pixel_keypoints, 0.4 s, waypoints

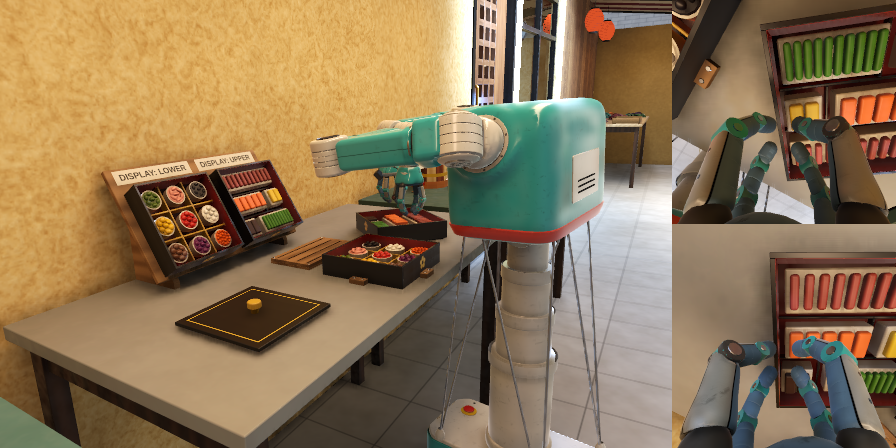R 182 -84 1601, 5 97 24, -51 23 -83, 26, tips 0 -20 123, 20 0 123, 0 19 123, -19 0 123. L 210 -40 1415, 4 97 23, -79 -11 61, 26, tips 0 20 123, 19 0 123, 0 -19 123, -20 0 123. Base. Camera 1188, -4 -97 -24

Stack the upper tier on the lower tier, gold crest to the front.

R575406477578459480573464474t500500500i500500500m500501500r500500500 L557416514553475521564479508t500500500i500500500m500500500r499500500 B500500500
